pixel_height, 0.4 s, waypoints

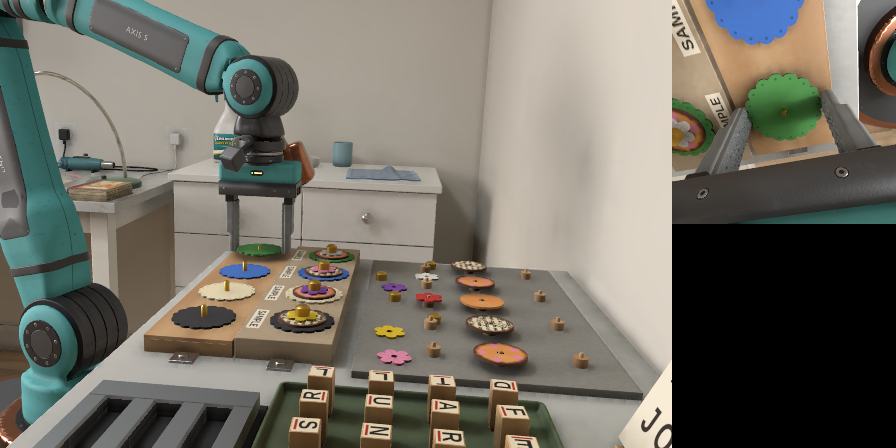R -103 227 927, 0 100 0, -99 0 11, 66. Camera 264, 1 21 98, 100 -3 0

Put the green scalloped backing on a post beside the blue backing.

R259247029500500500501
